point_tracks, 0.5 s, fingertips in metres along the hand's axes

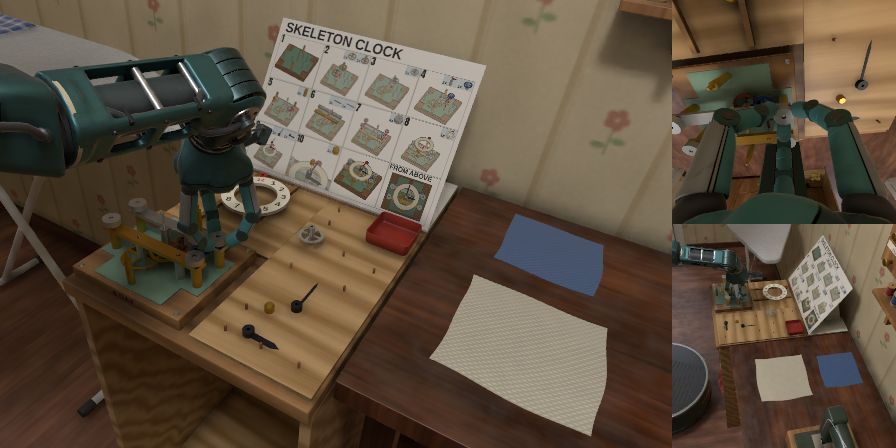R -161 15 683, -9 81 58, 43 55 -71, 18, tips 0 -18 152, 15 9 152, -15 8 152. Base. Camera 1263, 9 -81 -58
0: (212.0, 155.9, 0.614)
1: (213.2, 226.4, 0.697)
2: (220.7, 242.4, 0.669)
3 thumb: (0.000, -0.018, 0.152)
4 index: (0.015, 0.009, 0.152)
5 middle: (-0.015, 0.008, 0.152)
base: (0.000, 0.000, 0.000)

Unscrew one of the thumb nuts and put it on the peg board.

0: (213.2, 155.6, 0.615)
1: (208.7, 232.8, 0.684)
2: (226.0, 234.4, 0.685)
3 thumb: (0.000, -0.007, 0.148)
4 index: (0.002, 0.001, 0.145)
5 middle: (-0.001, 0.001, 0.146)
